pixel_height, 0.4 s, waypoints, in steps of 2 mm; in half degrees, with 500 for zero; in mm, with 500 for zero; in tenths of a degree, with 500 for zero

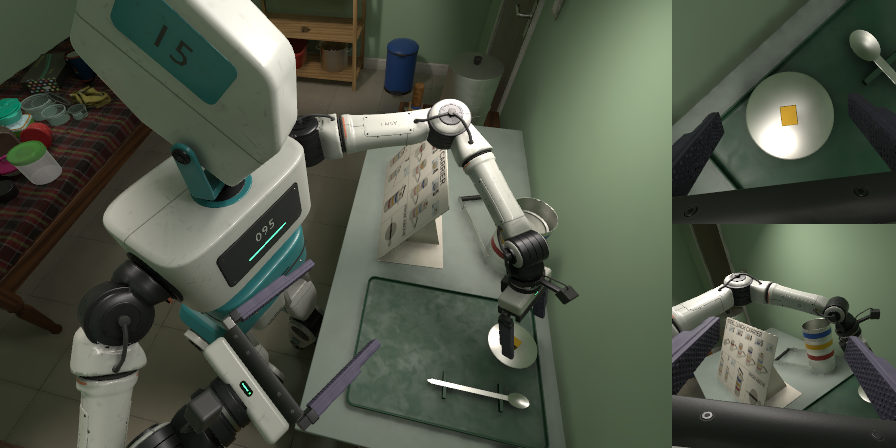R -11 458 205, 71 7 70, 64 35 -69, 128. L 414 816 301, 26 93 -28, -73 0 -68, 128. Base. Camera 1732, -2 79 61, 100 3 0

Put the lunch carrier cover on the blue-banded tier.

R336307637 L522333456500501499500 B500500500
